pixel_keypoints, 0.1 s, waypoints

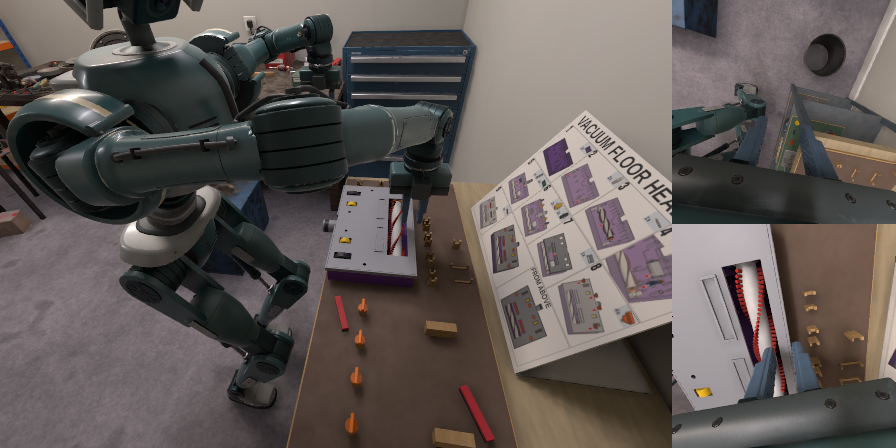R 164 -16 649, 3 75 66, 100 4 -9, 21. L -37 -333 894, 4 74 67, 99 7 -13, 40. Base. Camera 507, -4 -75 -66

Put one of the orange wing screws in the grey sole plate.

R581417461563494458581489475 L484267499496332499477332499 B500500500
